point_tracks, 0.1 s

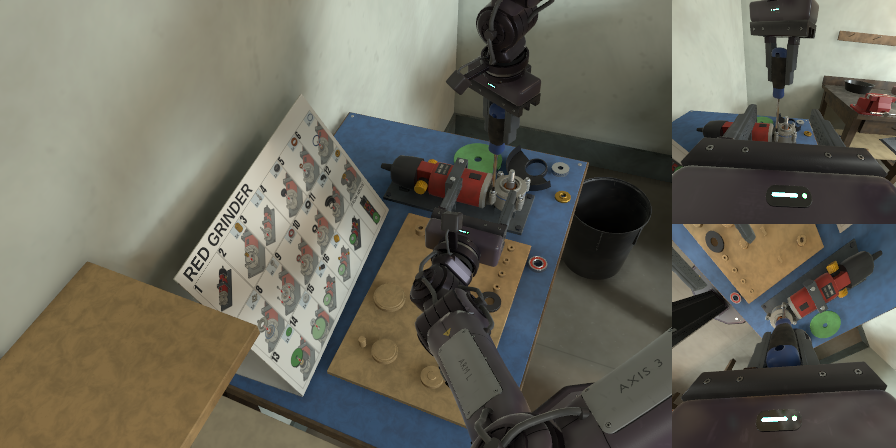R 275 -158 996, 16 63 76, -57 -57 59, 33. L 235 -49 947, 43 -72 55, 90 26 -36, 75. Base. Camera 898, -12 -65 -75
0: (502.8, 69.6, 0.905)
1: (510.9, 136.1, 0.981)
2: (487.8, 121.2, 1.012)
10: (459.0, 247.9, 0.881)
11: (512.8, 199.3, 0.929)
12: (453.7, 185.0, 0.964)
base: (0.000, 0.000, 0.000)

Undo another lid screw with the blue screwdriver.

0: (504.2, 72.0, 0.907)
1: (505.1, 131.3, 0.995)
2: (493.0, 129.1, 1.003)
10: (458.9, 247.7, 0.881)
11: (512.7, 199.2, 0.930)
12: (453.6, 184.8, 0.964)
